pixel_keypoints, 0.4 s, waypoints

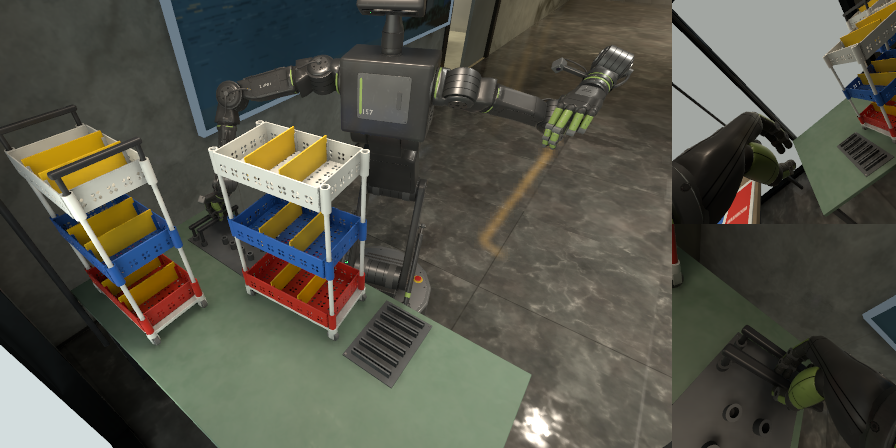R -475 -30 1471, 3 77 64, -79 -37 48, 16, tips 15 28 125, 24 59 126, 7 60 125, -10 40 66, -22 39 60. L 502 -189 853, -26 88 39, 68 -12 73, 16, tips 15 -31 124, 23 -63 125, 7 -62 125, -10 -40 66, -21 -39 60. Base. Camera 1002, -2 -76 -64

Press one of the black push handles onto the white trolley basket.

R367422456377462462373461455t503530489i498486495m499487494r500500495l501500497 L740298501716377503712377497t500500500i500499500m500500500r500500500l500500499 B500500500
